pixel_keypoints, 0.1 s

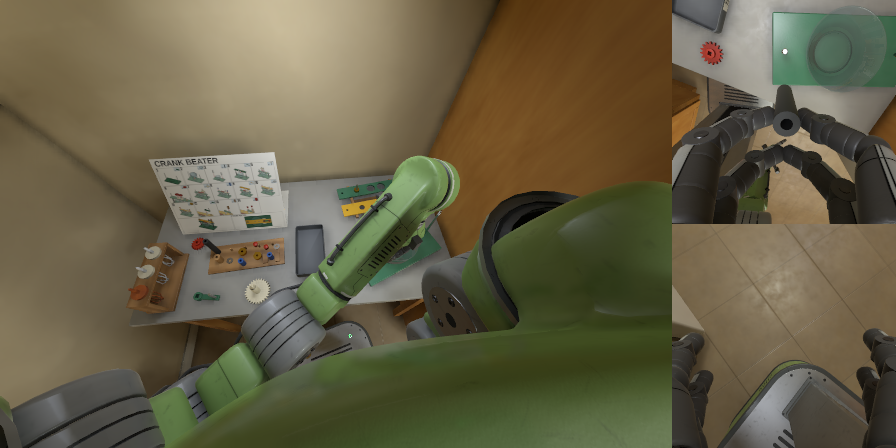R 313 691 866, 37 69 62, -49 71 -50, 126, tips 18 -74 147, 18 74 147, -18 74 147, -18 -74 147. L 138 63 559, 2 48 88, 89 -41 21, 14, tips 18 16 146, 18 -14 146, -18 -6 145, -18 5 145. Base. Head -20 60. Camera 1661, 0 -50 -87

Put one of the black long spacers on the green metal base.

R574754500585735500573797500i500500500m500500500r500500500 L562495523554528516547532521t501489495i501515494m500514493r500486492
